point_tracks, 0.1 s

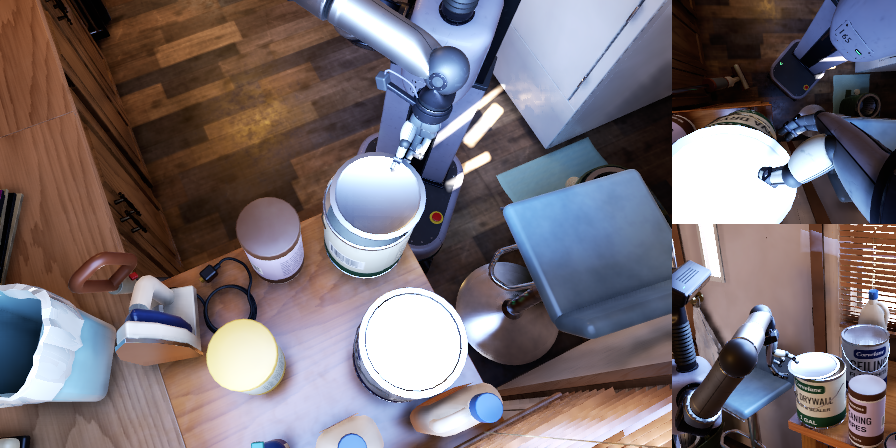R 113 -108 921, -40 85 33, 29 -22 93, 50, tips 13 9 104, 20 72 105, 6 72 105, -8 34 56. Camera 1006, 1 -36 -93
0: (428.4, 100.8, 0.881)
1: (393.9, 165.2, 0.888)
2: (400.9, 161.0, 0.953)
3: (0.013, 0.009, 0.104)
4: (0.020, 0.072, 0.105)
5: (0.006, 0.072, 0.105)
6: (-0.008, 0.034, 0.056)

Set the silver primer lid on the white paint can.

0: (429.4, 100.0, 0.890)
1: (395.4, 162.3, 0.888)
2: (400.0, 162.0, 0.947)
3: (0.013, 0.015, 0.104)
4: (0.020, 0.066, 0.105)
5: (0.006, 0.067, 0.105)
